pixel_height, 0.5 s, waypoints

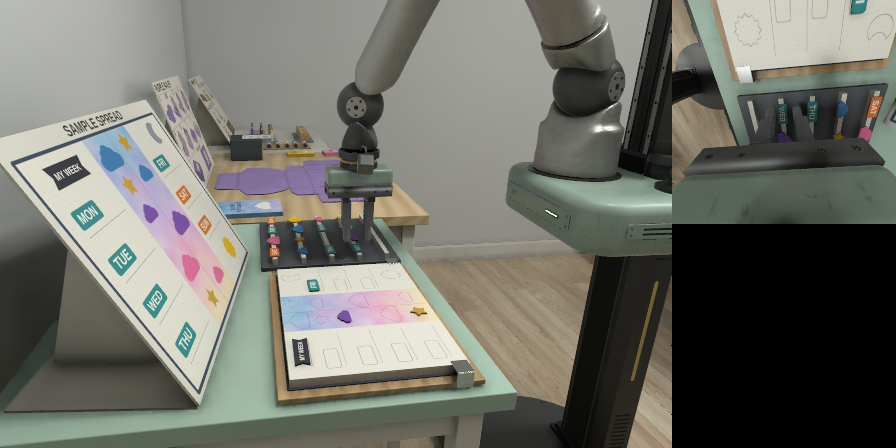R 40 301 811, 0 100 0, -99 0 -16, 25. Base. Camera 356, 0 33 94, 100 -1 0

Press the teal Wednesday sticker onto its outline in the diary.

R356235045500500499500 B500500500
